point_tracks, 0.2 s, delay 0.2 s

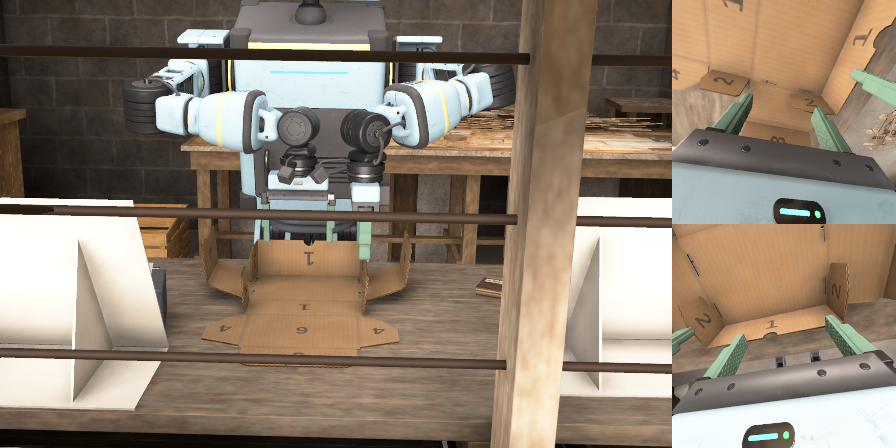R -72 21 1509, -2 97 25, -100 -2 -1, 109. L 50 38 1433, -1 96 27, -1 -27 96, 83. Base. Camera 491, 1 -97 -26
0: (297.7, 172.4, 1.478)
1: (330.9, 234.6, 1.509)
2: (263.7, 233.5, 1.508)
10: (364.0, 179.2, 1.400)
11: (361.3, 235.7, 1.482)
12: (363.8, 252.4, 1.383)
base: (0.000, 0.000, 0.000)

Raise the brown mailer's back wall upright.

0: (300.0, 181.4, 1.481)
1: (331.2, 244.3, 1.513)
2: (263.6, 241.0, 1.511)
10: (366.2, 189.1, 1.318)
11: (363.3, 248.8, 1.398)
12: (366.0, 266.8, 1.302)
